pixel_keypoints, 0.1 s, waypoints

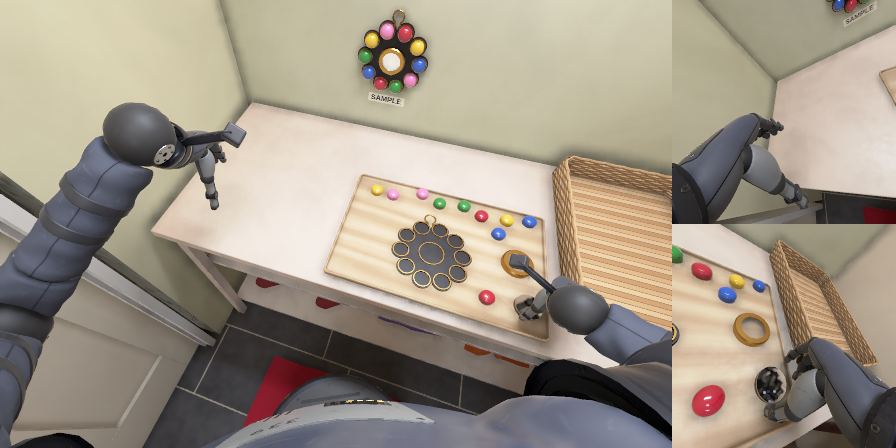R 440 176 654, 0 55 83, 81 -49 32, 49, tips 16 4 125, 15 91 126, 6 44 74, -10 40 66, -21 39 60. L -230 -86 577, 0 55 83, 13 83 -55, 96, tips 15 12 123, 21 -106 124, 4 -106 125, -13 -107 122, -28 -104 102. Camera 1480, 0 -55 -83

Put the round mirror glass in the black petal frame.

R732589515687633515705609511t500501500i500498500m500500500r500500500l500500501 L357355502
